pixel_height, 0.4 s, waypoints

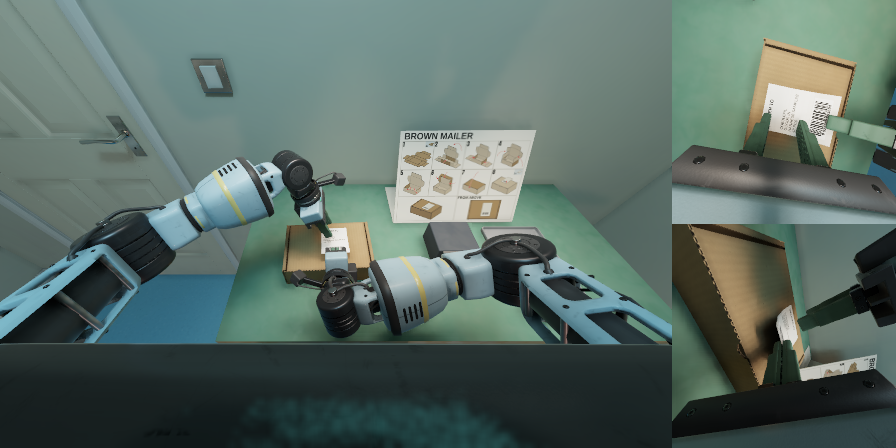R -2 512 334, -4 46 89, -3 -89 46, 0. L -24 495 408, 34 94 2, 6 0 -100, 36. Base. Head 0 50. Camera 619, 0 76 65, 100 0 0

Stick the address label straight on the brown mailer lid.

R335255096500500500501 L331227120500500500500 B500500500
